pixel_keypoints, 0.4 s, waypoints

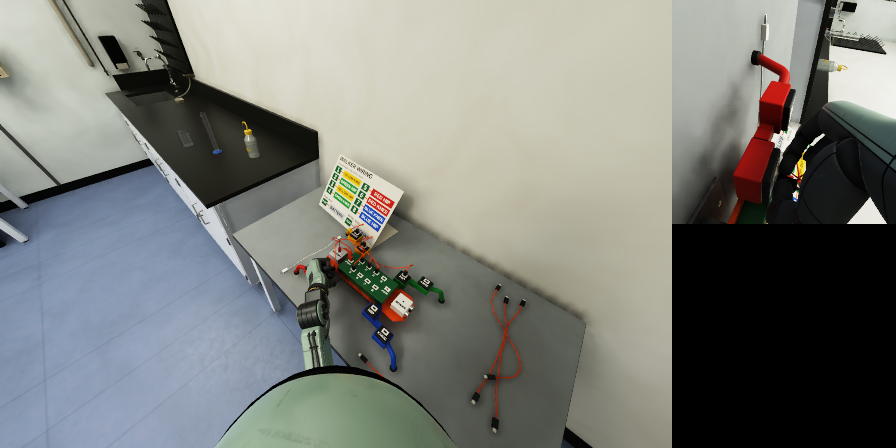R -9 173 854, 63 -9 77, -67 -56 48, 1, tips 23 41 129, 26 67 131, 8 55 76, -13 52 67. Base. Head 0 44. Camera 807, 0 -72 -69

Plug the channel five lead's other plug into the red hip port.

R475579509498568511496566505t504514493i501487492m500500500r500500500 B500500500
